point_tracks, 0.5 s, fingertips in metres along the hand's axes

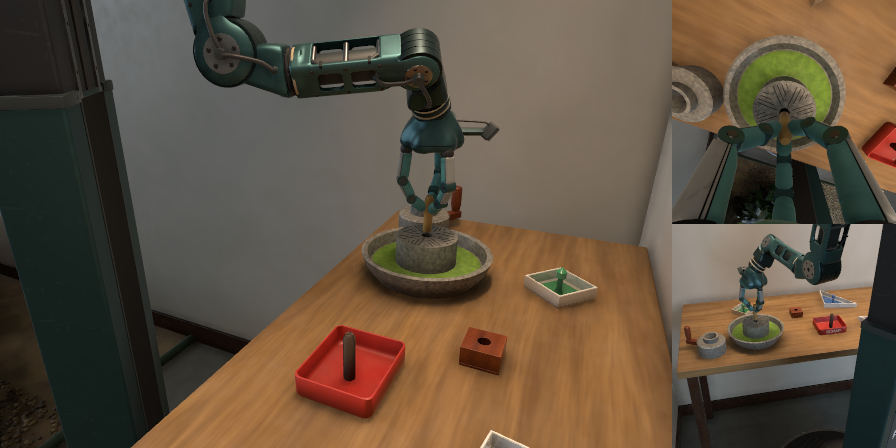R 155 -35 809, 2 93 37, -55 32 -78, 8, tips 0 -12 151, 12 7 151, -9 5 151. Base. Camera 399, -1 -93 -37
0: (431.4, 130.5, 0.765)
1: (430.4, 199.7, 0.820)
2: (423.9, 204.4, 0.799)
3 thumb: (0.000, -0.012, 0.151)
4 index: (0.012, 0.007, 0.151)
5 middle: (-0.009, 0.005, 0.151)
base: (0.000, 0.000, 0.000)

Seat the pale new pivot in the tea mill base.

0: (429.9, 136.0, 0.771)
1: (432.5, 202.7, 0.834)
2: (419.7, 211.8, 0.792)
3 thumb: (0.000, 0.017, 0.130)
4 index: (-0.025, -0.015, 0.116)
5 middle: (0.026, -0.015, 0.117)
